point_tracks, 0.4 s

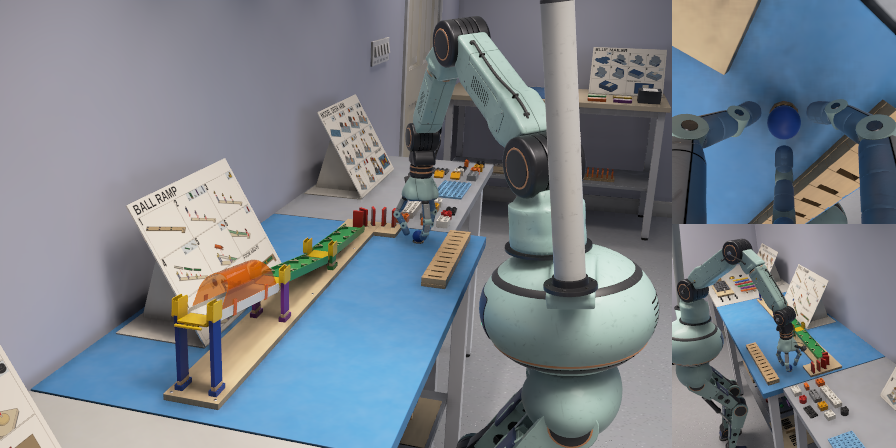R 218 19 2119, -1 96 29, 97 8 -24, 46, tips 0 -31 147, 27 15 147, -27 16 147. Base. Camera 679, 2 -95 -30
0: (419.4, 186.0, 2.084)
1: (405.2, 229.1, 2.127)
2: (430.2, 231.2, 2.111)
3: (0.000, -0.031, 0.147)
4: (0.027, 0.015, 0.147)
5: (-0.027, 0.016, 0.147)
base: (0.000, 0.000, 0.000)

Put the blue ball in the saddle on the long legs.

0: (419.2, 187.6, 2.086)
1: (406.8, 230.8, 2.128)
2: (428.0, 232.6, 2.114)
3: (0.000, -0.026, 0.147)
4: (0.023, 0.013, 0.147)
5: (-0.023, 0.013, 0.147)
